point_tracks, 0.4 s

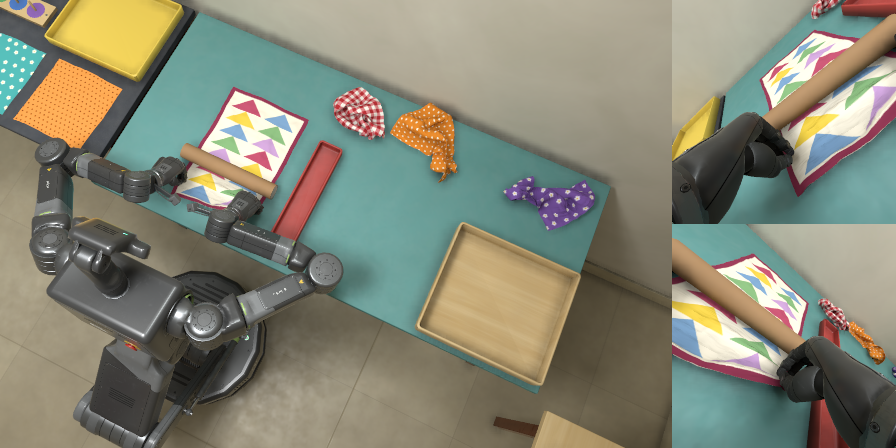R -277 -42 1661, 0 25 97, 43 -87 23, 0, tips 16 54 118, 20 58 125, 3 56 124, -12 54 122, -27 55 109. L -479 -136 1686, 0 25 97, -44 87 -22, 0, tips 14 -42 124, 22 -51 126, 4 -51 125, -12 -51 122, -28 -53 109. Base. Camera 1626, 1 -28 -96
0: (237.3, 197.6, 1.545)
1: (242.5, 212.2, 1.659)
2: (245.6, 206.5, 1.663)
3: (0.016, 0.054, 0.118)
4: (0.020, 0.058, 0.125)
5: (0.003, 0.056, 0.124)
6: (-0.012, 0.054, 0.122)
7: (-0.027, 0.055, 0.109)
10: (168.6, 165.4, 1.569)
11: (178.5, 181.9, 1.683)
12: (181.8, 176.4, 1.688)
13: (0.014, -0.042, 0.124)
14: (0.022, -0.051, 0.126)
15: (0.004, -0.051, 0.125)
16: (-0.012, -0.051, 0.122)
17: (-0.028, -0.053, 0.109)
base: (0.000, 0.000, 0.000)

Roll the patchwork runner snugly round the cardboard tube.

0: (237.3, 197.6, 1.545)
1: (242.5, 212.2, 1.659)
2: (245.6, 206.6, 1.663)
3: (0.019, 0.068, 0.109)
4: (0.020, 0.042, 0.118)
5: (0.004, 0.050, 0.121)
10: (168.3, 166.5, 1.571)
11: (178.1, 183.1, 1.685)
12: (181.6, 177.1, 1.689)
13: (0.014, -0.037, 0.124)
14: (0.022, -0.056, 0.125)
15: (0.004, -0.056, 0.125)
16: (-0.012, -0.057, 0.122)
17: (-0.028, -0.059, 0.109)
